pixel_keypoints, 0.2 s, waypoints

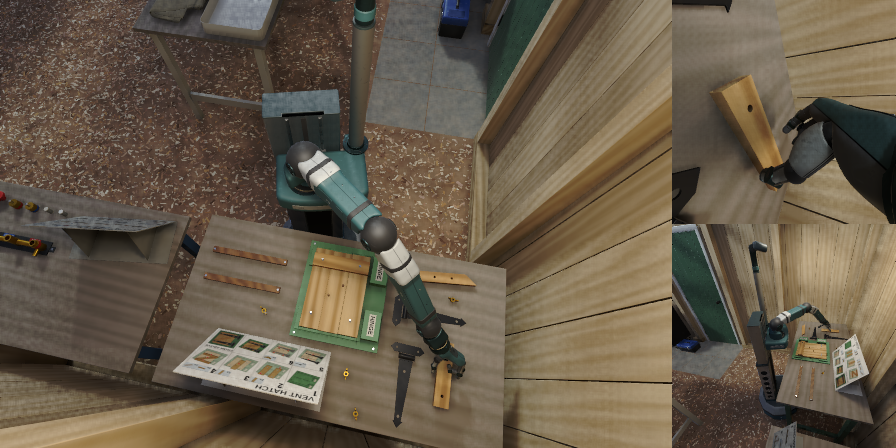R 372 502 1211, -12 85 51, 98 20 -9, 44, tips 15 6 124, 15 87 125, 6 44 74. Base. Camera 2198, -1 -38 -92

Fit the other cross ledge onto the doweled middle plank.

R617686522598718521614723522t500501500i500499500m500500500 B500500500
